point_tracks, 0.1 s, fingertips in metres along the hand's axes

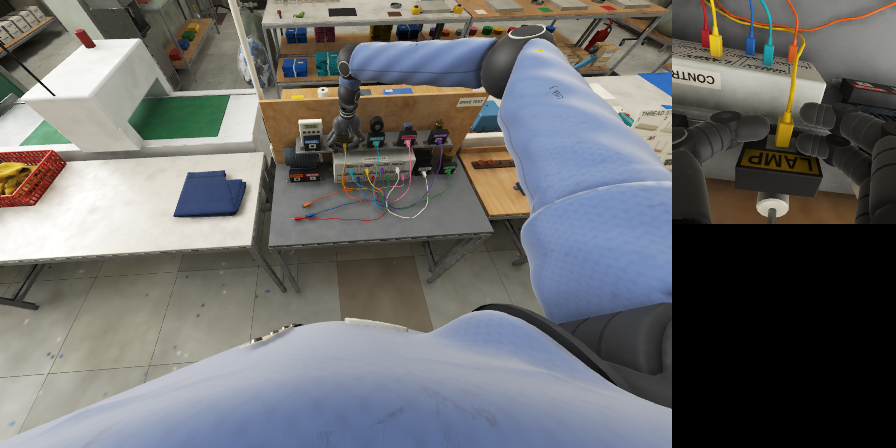R 41 -340 1007, -1 42 91, -99 15 -8, 25, tips 0 -24 159, 15 23 160, -15 23 160. Base. Camera 884, 0 -52 -86
0: (345.6, 125.7, 0.898)
1: (349.0, 146.8, 1.008)
2: (339.3, 148.0, 1.005)
3 thumb: (0.000, -0.024, 0.159)
4 index: (0.015, 0.023, 0.160)
5 middle: (-0.015, 0.023, 0.160)
base: (0.000, 0.000, 0.000)

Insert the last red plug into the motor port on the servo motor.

0: (345.7, 124.1, 0.887)
1: (349.7, 145.5, 0.998)
2: (338.7, 146.9, 0.994)
3 thumb: (0.000, -0.028, 0.159)
4 index: (0.015, 0.027, 0.160)
5 middle: (-0.015, 0.027, 0.160)
